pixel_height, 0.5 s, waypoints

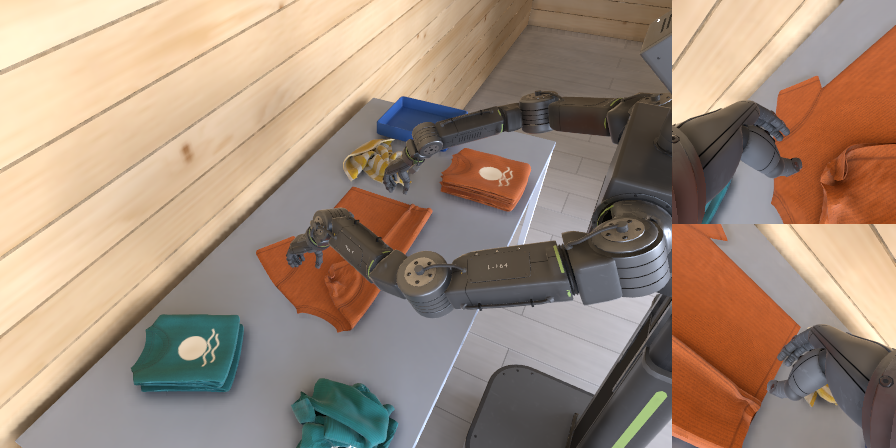R 138 908 1110, 12 99 -7, -85 14 50, 30, tips 13 18 104, 18 60 105, 3 61 105, -11 61 102, -23 63 92. L -112 908 835, 5 100 -3, 86 -5 -51, 35, tips 13 -15 104, 17 -63 105, 4 -63 106, -10 -64 102, -23 -65 92. Base. Camera 981, -3 68 73, 100 5 0

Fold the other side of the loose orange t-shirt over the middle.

R396180102508500514499t500500500i500501500m500500500r500500500l500500500 L305253103503500505501t500501500i500500500m500500500r500501500l500500500 B500500500
